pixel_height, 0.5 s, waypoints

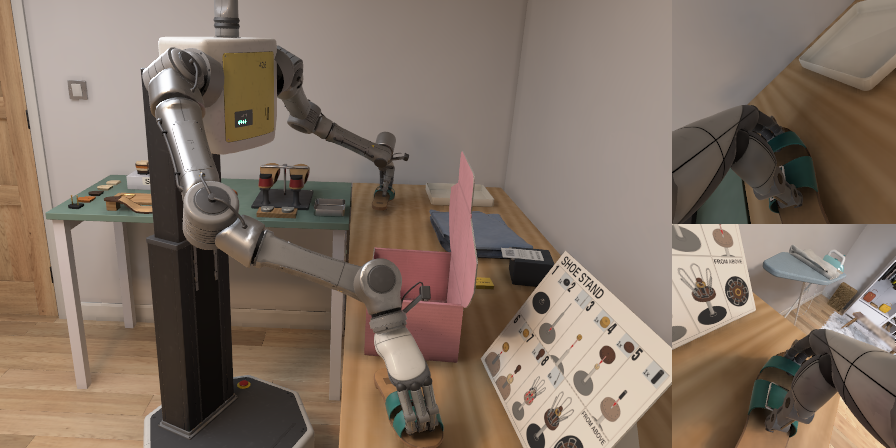R 156 629 838, 15 98 10, 24 6 -97, 69, tips 10 2 135, 24 92 135, 7 83 135, -12 91 132. L 224 630 2257, -5 100 -6, -17 -7 -98, 68, tips 11 -2 135, 24 -91 135, 6 -82 134, -11 -93 131. Base. Camera 693, 1 33 95, 100 -2 0

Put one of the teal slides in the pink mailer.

R417376115501483500483t498515501i499486499m500497500r500493499 L386187073500500500482t498484500i499512499m500503499r500507500 B500500500
